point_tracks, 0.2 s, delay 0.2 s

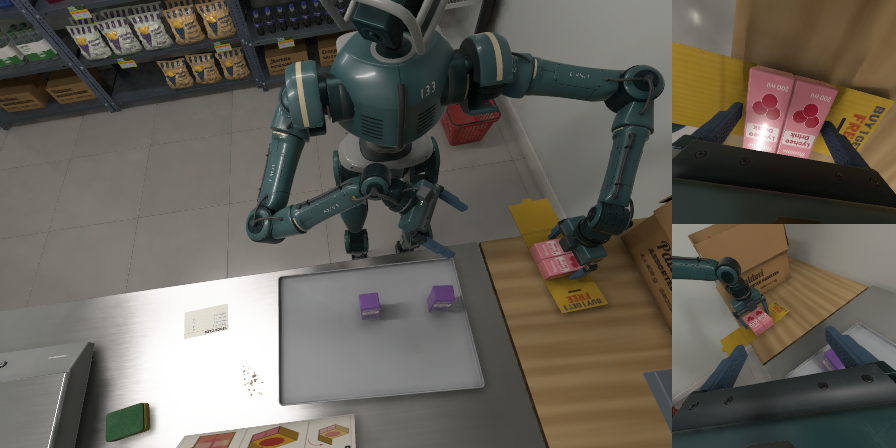R 260 12 781, 85 48 21, -37 84 -39, 110. L 610 83 954, 10 46 88, 19 86 -47, 110. Base. Camera 977, -10 -46 -88
0: (409.2, 201.5, 0.756)
1: (460.6, 204.0, 0.807)
2: (446.3, 254.2, 0.756)
10: (586.4, 235.1, 0.848)
11: (575.3, 276.8, 0.924)
12: (551.6, 233.0, 0.984)
base: (0.000, 0.000, 0.000)

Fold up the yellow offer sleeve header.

0: (409.3, 201.5, 0.756)
1: (460.6, 204.0, 0.807)
2: (446.3, 254.1, 0.756)
10: (604.0, 244.4, 0.797)
11: (587.5, 284.8, 0.882)
12: (564.1, 236.8, 0.933)
